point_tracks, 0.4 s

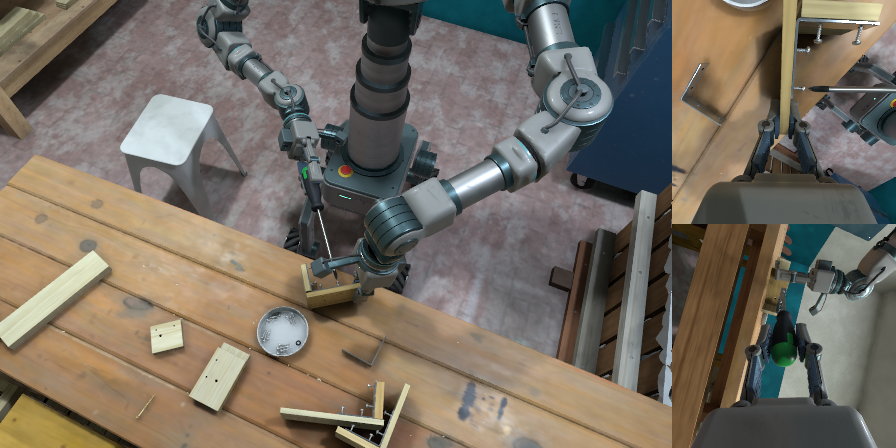R -47 -83 953, 23 84 -49, 34 -54 -77, 30. L 42 121 858, -18 54 82, -21 -84 50, 8. Base. Camera 1574, 2 -51 -86
0: (299.8, 136.1, 1.012)
1: (307.8, 188.8, 0.972)
2: (315.4, 173.4, 0.934)
10: (375.3, 258.4, 0.759)
11: (356.7, 283.2, 0.865)
12: (360.3, 297.2, 0.851)
base: (0.000, 0.000, 0.000)

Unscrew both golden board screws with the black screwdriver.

0: (300.1, 136.7, 1.012)
1: (310.4, 184.9, 0.961)
2: (313.4, 178.8, 0.946)
10: (375.3, 258.2, 0.759)
11: (357.1, 285.0, 0.863)
12: (359.7, 295.1, 0.853)
